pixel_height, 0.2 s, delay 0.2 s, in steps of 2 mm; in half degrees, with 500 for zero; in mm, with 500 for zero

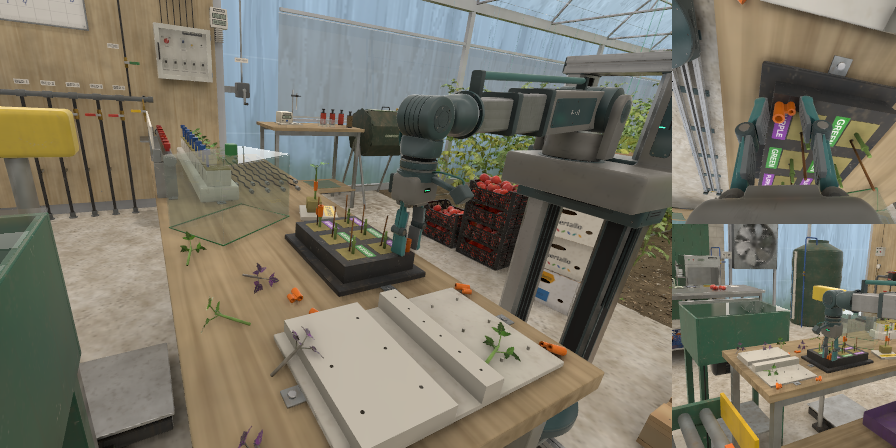R 150 252 592, 0 100 0, -75 0 -66, 34. Camera 1174, 2 35 94, 100 -7 0

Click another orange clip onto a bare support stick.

R405243461500500500487
